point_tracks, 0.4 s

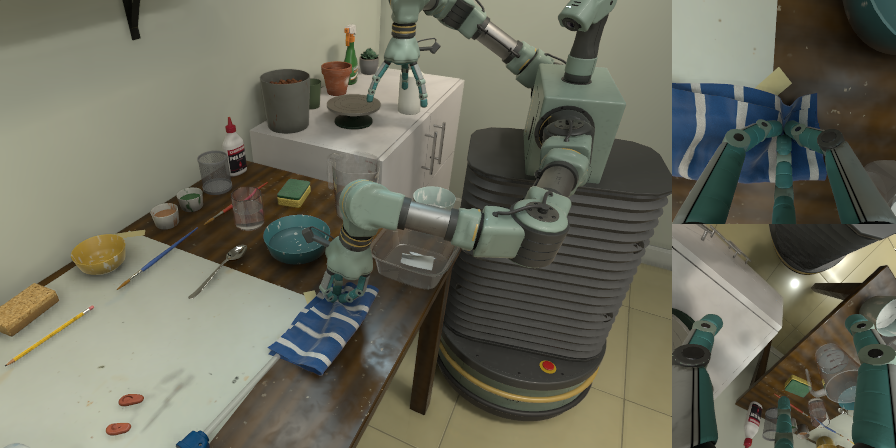R 170 -346 1269, 1 82 57, -29 54 -79, 142, tips 0 -82 147, 71 41 147, -71 41 147. L 4 142 960, -20 74 64, -11 -66 74, 4, tips 0 9 148, 9 -6 147, -9 -5 147. Camera 679, -1 -82 -57
0: (401.5, 47.3, 1.201)
1: (403.9, 84.1, 1.332)
2: (392.6, 104.2, 1.205)
3: (0.000, -0.082, 0.147)
4: (0.071, 0.041, 0.147)
5: (-0.071, 0.041, 0.147)
10: (350.1, 251.3, 0.884)
11: (336.4, 288.6, 0.969)
12: (337.7, 297.7, 0.951)
13: (0.000, 0.009, 0.148)
14: (0.009, -0.006, 0.147)
15: (-0.009, -0.005, 0.147)

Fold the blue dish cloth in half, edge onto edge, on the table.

0: (401.0, 47.6, 1.201)
1: (403.5, 84.3, 1.333)
2: (392.1, 104.5, 1.205)
10: (350.4, 252.5, 0.884)
11: (332.7, 282.9, 0.979)
12: (334.8, 300.9, 0.947)
13: (0.000, 0.020, 0.147)
14: (0.017, -0.010, 0.147)
15: (-0.020, -0.011, 0.146)
